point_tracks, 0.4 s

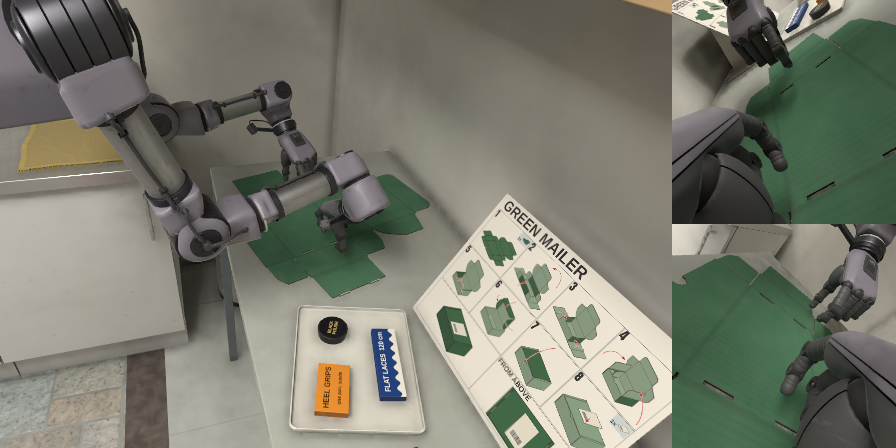R -8 35 1119, -5 74 67, -41 -62 66, 32, tips 16 14 112, 24 78 112, 5 44 75, -11 40 66, -27 38 60. L -105 -110 1306, 2 83 56, -65 -41 64, 53, tips 15 7 125, 24 -78 112, 5 -43 75, -11 -40 66, -27 -38 60. Base. Camera 722, 7 -81 -59
0: (333.8, 198.2, 1.039)
1: (336.1, 245.6, 1.102)
2: (326.9, 231.1, 1.136)
3: (0.016, 0.014, 0.112)
4: (0.024, 0.078, 0.112)
5: (0.005, 0.044, 0.075)
6: (-0.011, 0.040, 0.066)
7: (-0.027, 0.038, 0.060)
10: (293.3, 141.6, 1.239)
11: (288.4, 177.8, 1.329)
12: (304.3, 187.4, 1.282)
13: (0.015, 0.007, 0.125)
14: (0.024, -0.078, 0.112)
15: (0.005, -0.043, 0.075)
16: (-0.011, -0.040, 0.066)
17: (-0.027, -0.038, 0.060)
base: (0.000, 0.000, 0.000)

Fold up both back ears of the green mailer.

0: (349.6, 197.9, 1.047)
1: (354.6, 243.7, 1.112)
2: (344.8, 231.6, 1.143)
3: (0.016, 0.018, 0.108)
4: (0.024, 0.075, 0.110)
5: (0.005, 0.044, 0.074)
6: (-0.011, 0.040, 0.067)
7: (-0.027, 0.038, 0.059)
10: (294.3, 139.1, 1.256)
11: (292.1, 173.2, 1.352)
12: (305.6, 183.0, 1.308)
13: (0.015, 0.002, 0.125)
14: (0.023, -0.077, 0.110)
15: (0.005, -0.043, 0.074)
16: (-0.011, -0.040, 0.067)
17: (-0.027, -0.038, 0.059)
